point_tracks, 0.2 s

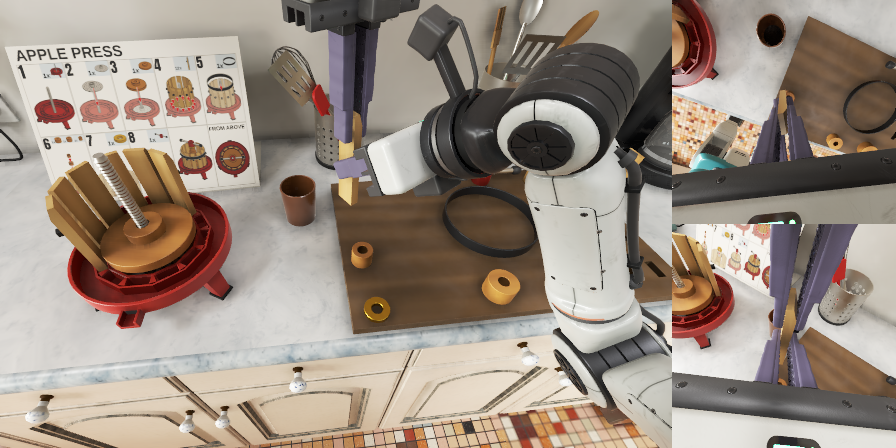R 19 -78 423, -48 -3 88, 80 -43 41, 11. L 18 -118 383, 0 69 73, 80 -44 41, 11. Base. Head 1 46. Camera 456, 0 -69 -72
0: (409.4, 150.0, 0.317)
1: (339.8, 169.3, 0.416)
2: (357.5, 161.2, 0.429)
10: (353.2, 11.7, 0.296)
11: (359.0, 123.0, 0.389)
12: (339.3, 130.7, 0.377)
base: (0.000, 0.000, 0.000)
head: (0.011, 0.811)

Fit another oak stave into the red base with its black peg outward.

0: (409.7, 150.1, 0.317)
1: (333.2, 172.4, 0.411)
2: (364.2, 158.3, 0.434)
10: (352.7, 11.6, 0.296)
11: (355.1, 124.3, 0.387)
12: (342.3, 129.3, 0.379)
head: (0.010, 0.809)
